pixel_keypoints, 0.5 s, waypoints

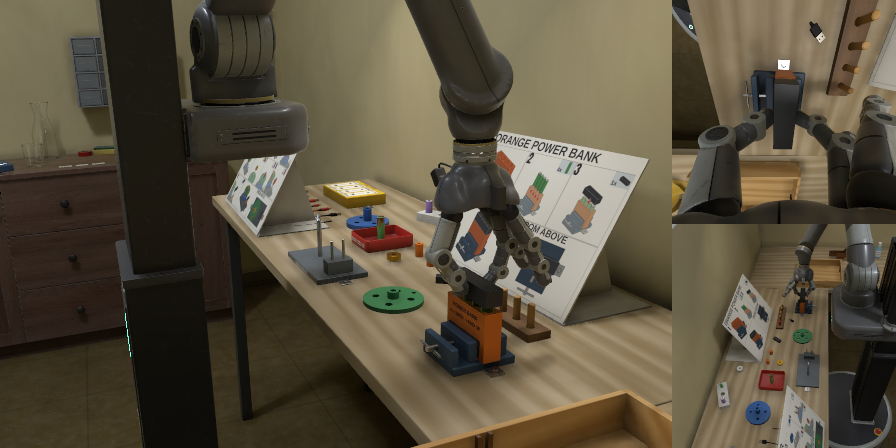R 201 81 925, 6 96 29, 93 -16 33, 22, tips 0 -23 175, 30 108 170, 0 22 177, -30 98 176. Camera 1259, -3 -96 -27

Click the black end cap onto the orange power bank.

R637479505628599507643594502t500527487i500500500m500458477r500500500
